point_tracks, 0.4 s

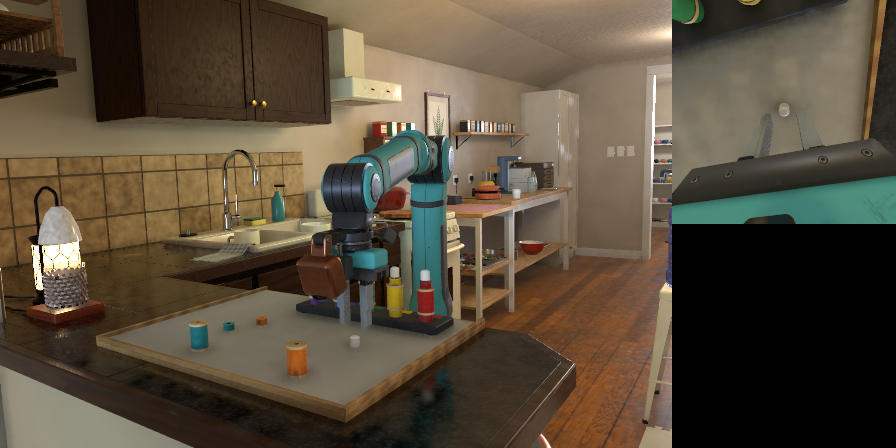R 34 161 969, 4 99 12, 80 4 -60, 33. Camera 337, -4 -99 -12
0: (352.1, 247.8, 0.955)
1: (342.1, 314.4, 0.985)
2: (367.4, 318.7, 0.954)

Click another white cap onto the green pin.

0: (351.5, 249.2, 0.955)
1: (341.3, 315.8, 0.984)
2: (366.6, 320.2, 0.953)
